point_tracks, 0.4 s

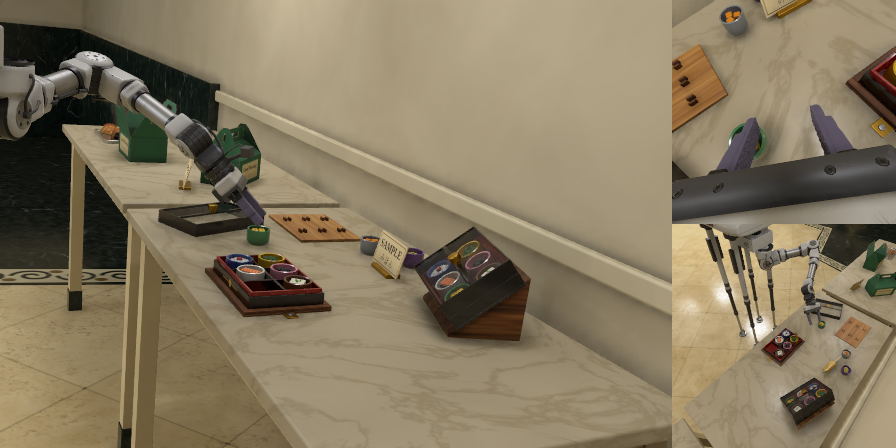R -179 -18 1797, 63 75 20, 0 25 -97, 61. Base. Camera 543, 11 -96 -25
0: (223.7, 175.4, 1.773)
1: (259.3, 211.0, 1.836)
2: (256.1, 219.5, 1.758)
base: (0.000, 0.000, 0.000)

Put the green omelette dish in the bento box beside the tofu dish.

0: (225.7, 174.8, 1.826)
1: (259.1, 208.8, 1.895)
2: (258.5, 217.1, 1.817)
